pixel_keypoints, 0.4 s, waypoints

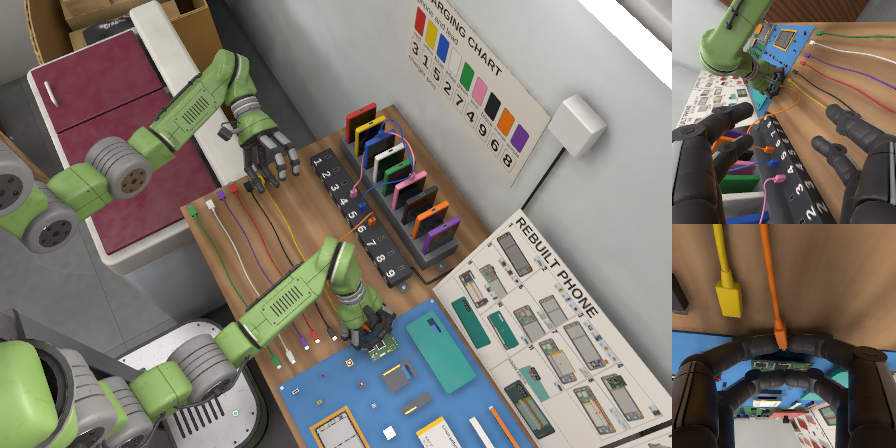R 84 245 1166, 34 70 63, 75 -61 26, 4, tips 18 -10 130, 18 9 130, -18 6 129, -18 -6 129. L -124 -98 1151, 41 91 2, -60 26 76, 69, tips 18 47 147, 18 -37 147, -18 -40 147, -18 38 147. Base. Camera 1172, -2 -42 -91

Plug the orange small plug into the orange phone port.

R521608475534663480540655478t500502499i500496498m500498499r500503498 L425357468448437472450434480t500483500i500515500m500518500r500485500 B500500500
